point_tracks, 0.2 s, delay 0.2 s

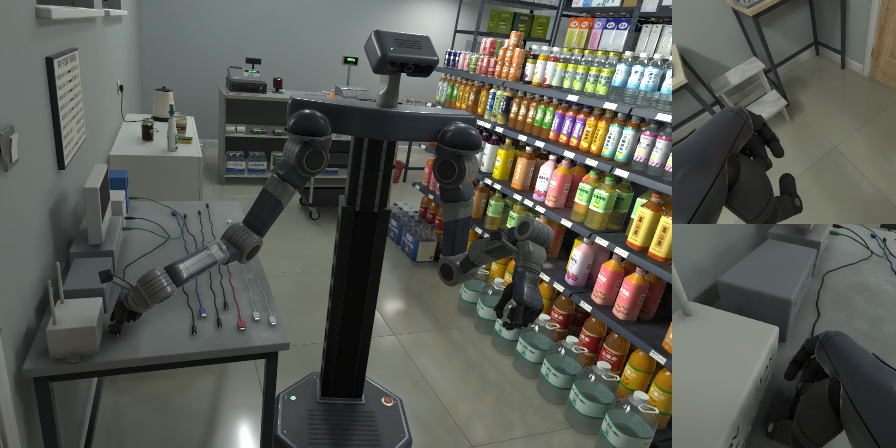R -563 256 1207, -56 81 16, -30 -39 87, 11, tips 17 29 106, 18 66 108, 6 43 74, -10 40 66, -21 39 60. L 388 235 1134, -43 85 32, -6 -38 92, 9, tips 18 -29 106, 18 -64 108, 7 -43 74, -10 -41 66, -21 -39 59. Base. Camera 752, 10 -92 -37
0: (133.5, 287.6, 1.187)
1: (109.3, 329.1, 1.193)
2: (110.6, 321.9, 1.220)
3: (0.017, 0.029, 0.106)
4: (0.018, 0.066, 0.108)
5: (0.006, 0.043, 0.074)
6: (-0.010, 0.040, 0.066)
7: (-0.021, 0.039, 0.060)
10: (528.4, 281.9, 1.096)
11: (497.6, 319.7, 1.147)
12: (502.4, 326.8, 1.120)
13: (0.018, -0.029, 0.106)
14: (0.018, -0.064, 0.108)
15: (0.007, -0.043, 0.074)
16: (-0.010, -0.041, 0.066)
17: (-0.021, -0.039, 0.059)
base: (0.000, 0.000, 0.000)

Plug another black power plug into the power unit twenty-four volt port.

0: (135.9, 293.7, 1.196)
1: (111.7, 334.9, 1.202)
2: (112.9, 327.7, 1.229)
3: (0.018, 0.029, 0.107)
4: (0.017, 0.065, 0.108)
5: (0.006, 0.044, 0.074)
10: (528.6, 282.0, 1.096)
11: (497.8, 319.6, 1.148)
12: (502.6, 326.8, 1.121)
14: (0.018, -0.064, 0.107)
17: (-0.021, -0.038, 0.059)
base: (0.000, 0.000, 0.001)
